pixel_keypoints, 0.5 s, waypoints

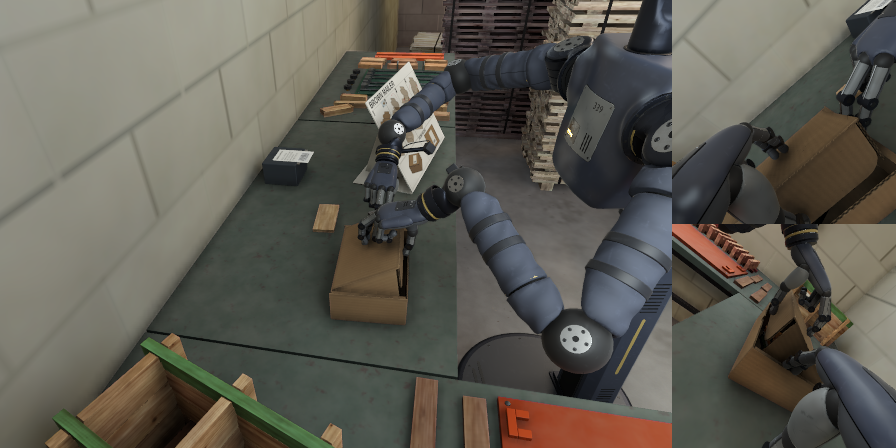R 123 -19 1127, -6 95 30, -25 28 -93, 96, tips 15 -12 123, 24 106 124, 6 107 125, -10 41 66, -21 39 59. L 108 43 965, -17 77 61, 94 31 -13, 74, tips 15 -2 124, 24 -91 126, 6 -91 125, -10 -40 66, -21 -39 60. Base. Camera 1528, -4 -82 -58

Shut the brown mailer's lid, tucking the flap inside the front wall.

R551423504551483504544503513t500500500i500500500m500483502l500500500 L570472509577547507539531509t499494500i500501500m500501500r500500500l500500500 B500500500
